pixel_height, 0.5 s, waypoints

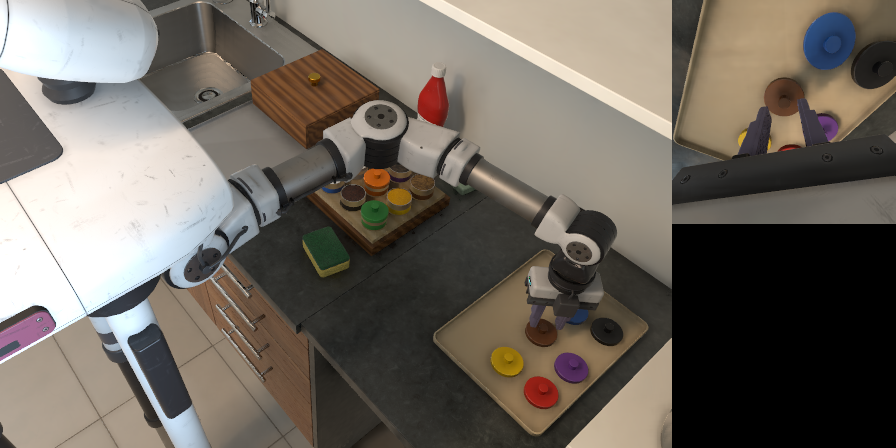R 381 900 577, 0 100 0, 99 0 -11, 34. Base. Camera 951, 1 75 67, 100 -1 0

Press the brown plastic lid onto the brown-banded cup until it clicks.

R543325032500500500500
